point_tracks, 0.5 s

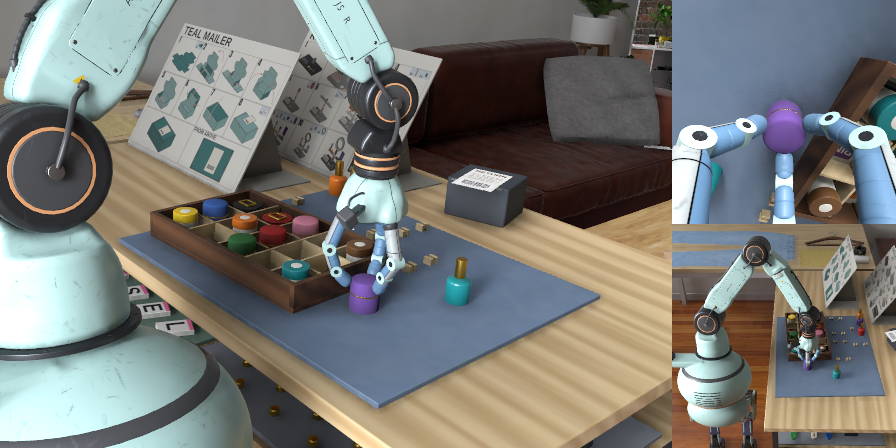R 42 72 1108, -6 93 37, -59 -33 73, 38, tips 0 -26 146, 24 14 147, -23 13 147. Base. Camera 518, 6 -93 -36
0: (372.8, 193.0, 1.064)
1: (379.1, 283.5, 1.087)
2: (353.0, 267.5, 1.130)
3: (0.000, -0.026, 0.146)
4: (0.024, 0.014, 0.147)
5: (-0.023, 0.013, 0.147)
base: (0.000, 0.000, 0.000)

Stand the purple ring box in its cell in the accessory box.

0: (372.8, 193.2, 1.064)
1: (374.8, 281.0, 1.094)
2: (357.1, 270.2, 1.123)
3: (0.000, -0.016, 0.142)
4: (0.010, 0.006, 0.140)
5: (-0.009, 0.005, 0.140)
